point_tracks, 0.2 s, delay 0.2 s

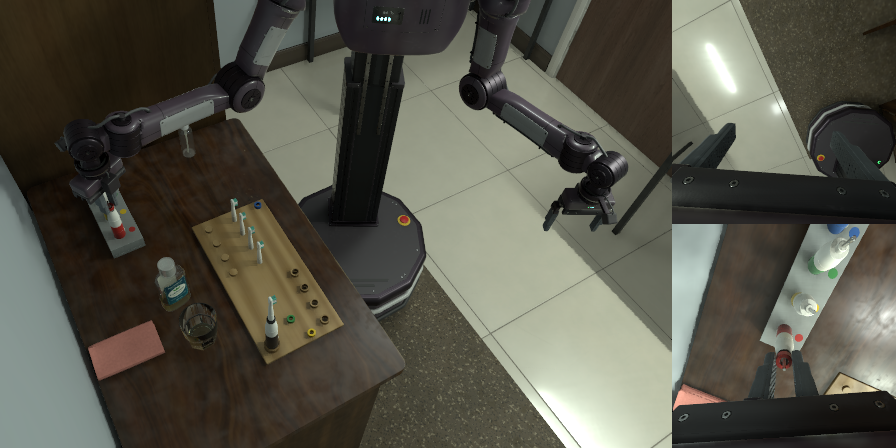R -518 -44 1360, -7 59 80, 47 -69 55, 18. L 579 4 1476, -7 59 81, -100 -1 -8, 110. Base. Camera 1256, 7 -59 -80
0: (94.2, 168.6, 1.263)
1: (101.9, 209.3, 1.349)
2: (113.3, 198.1, 1.370)
10: (589.5, 194.1, 1.379)
11: (544.0, 224.4, 1.470)
12: (594.8, 224.8, 1.481)
base: (0.000, 0.000, 0.000)

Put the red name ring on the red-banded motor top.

0: (94.7, 169.7, 1.267)
1: (103.8, 208.7, 1.356)
2: (112.1, 200.6, 1.371)
